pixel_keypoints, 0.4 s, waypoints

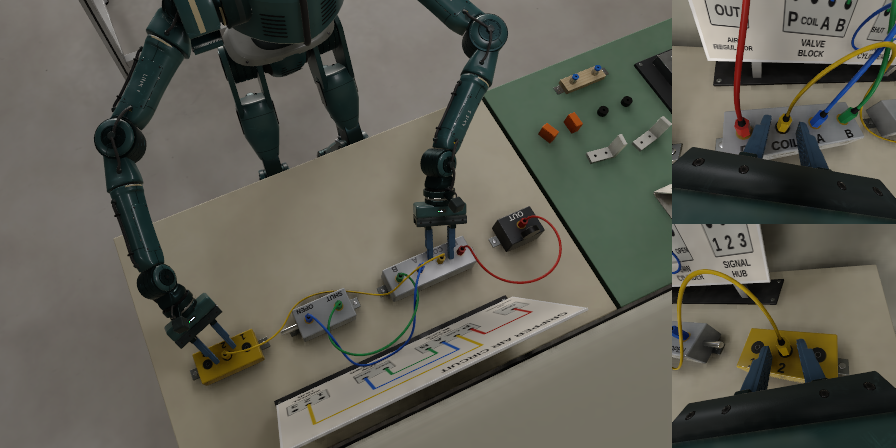R -245 273 1196, 57 75 34, -72 65 -24, 36. L 238 68 1263, 7 96 26, -100 8 -2, 36. Base. Camera 1267, -1 -37 -93

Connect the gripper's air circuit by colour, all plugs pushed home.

R317579445 L603400454593483455618480455 B500500500
